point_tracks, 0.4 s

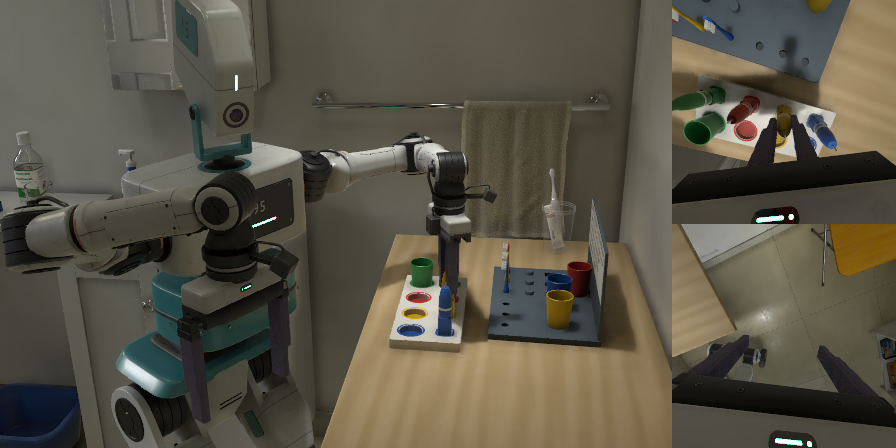R -123 215 1057, 4 94 35, -67 28 -69, 128. L 237 129 1700, 4 94 34, 22 33 -92, 26. Base. Camera 816, -4 -94 -35
0: (234.2, 304.3, 1.015)
1: (281.7, 363.9, 1.107)
2: (197.2, 411.7, 1.006)
10: (447.8, 230.9, 1.658)
11: (451.0, 288.3, 1.679)
12: (443.4, 279.8, 1.721)
base: (0.000, 0.000, 0.000)

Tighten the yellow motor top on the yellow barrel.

10: (447.3, 230.9, 1.658)
11: (446.7, 285.9, 1.691)
12: (446.8, 281.9, 1.710)
